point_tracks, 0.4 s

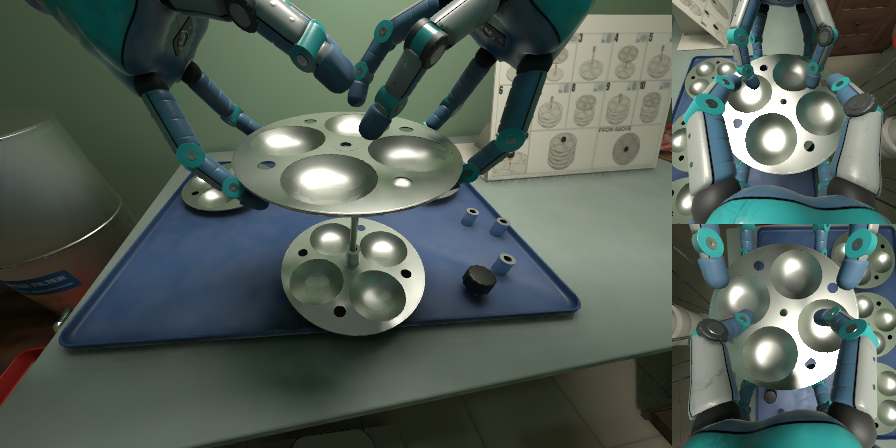R 51 -73 179, -58 63 52, 53 -19 83, 84, tips 0 -49 124, 49 0 123, 0 49 123, -49 0 123. L -32 -78 167, 79 42 44, 47 4 -88, 114, tips 0 64 123, 64 0 123, 0 -64 123, -64 0 123. Base. Head -6 42. Camera 257, 0 -74 -67
0: (568.5, -61.7, 0.117)
1: (374.3, 119.1, 0.136)
2: (415.2, 139.1, 0.222)
3: (0.000, -0.049, 0.124)
4: (0.049, 0.000, 0.123)
5: (0.000, 0.049, 0.123)
6: (-0.049, 0.000, 0.123)
10: (85.1, -30.2, 0.115)
11: (333.2, 65.6, 0.108)
12: (272.2, 142.6, 0.226)
13: (0.000, 0.064, 0.123)
14: (0.064, 0.000, 0.123)
15: (0.000, -0.064, 0.123)
16: (-0.064, 0.000, 0.123)
base: (0.000, 0.000, 0.000)
head: (-0.104, 0.734)

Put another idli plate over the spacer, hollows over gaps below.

0: (573.1, -20.4, 0.126)
1: (391.4, 143.8, 0.145)
2: (424.0, 153.8, 0.231)
3: (0.000, -0.048, 0.123)
5: (0.000, 0.048, 0.124)
6: (-0.049, 0.000, 0.124)
10: (127.2, 10.4, 0.124)
11: (357.5, 100.4, 0.118)
12: (286.7, 156.7, 0.236)
14: (0.063, 0.000, 0.123)
15: (0.000, -0.063, 0.124)
16: (-0.063, 0.000, 0.124)
